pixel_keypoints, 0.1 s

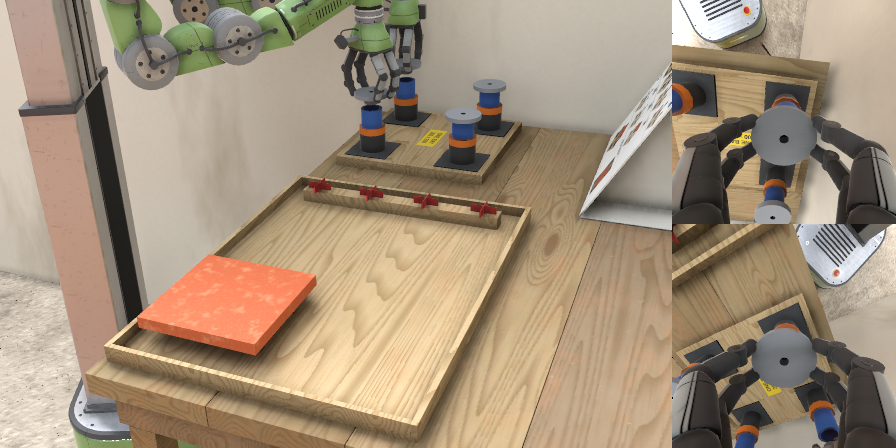R 76 -285 1762, 5 89 46, -66 -31 68, 57, tips 19 -36 146, 18 37 147, -18 36 147, -18 -36 146. L 162 -378 1926, 5 89 46, 34 -44 83, 57, tips 19 37 146, 18 -36 146, -18 -38 146, -18 37 147. Base. Camera 1515, -5 -89 -46

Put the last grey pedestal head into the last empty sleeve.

R532220501545307504525298498t500517496i502474494m502475494r502525494 L567188503571258499564270506t500483496i502525494m502526494r502474494 B500500500
